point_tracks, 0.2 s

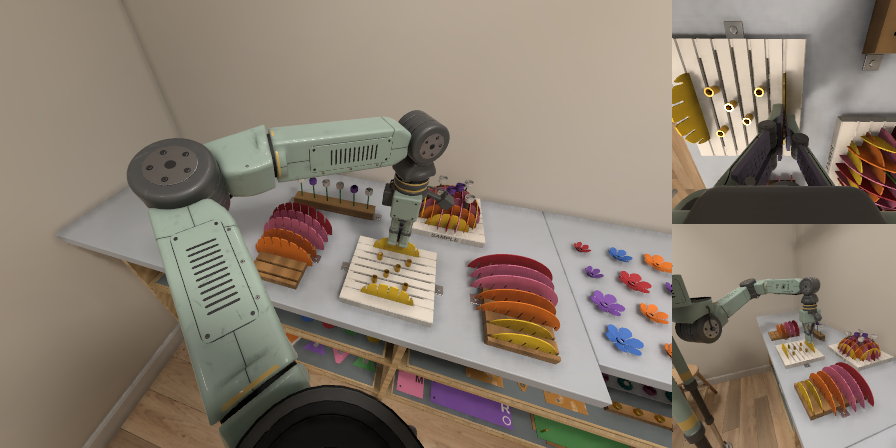R 144 33 608, 2 72 69, 30 -66 68, 1. Base. Camera 514, 0 -72 -70
0: (406.5, 196.0, 0.524)
1: (396.9, 240.4, 0.600)
2: (398.2, 234.0, 0.615)
base: (0.000, 0.000, 0.000)

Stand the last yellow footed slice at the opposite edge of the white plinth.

0: (407.3, 197.9, 0.528)
1: (397.0, 241.7, 0.604)
2: (398.2, 235.6, 0.618)
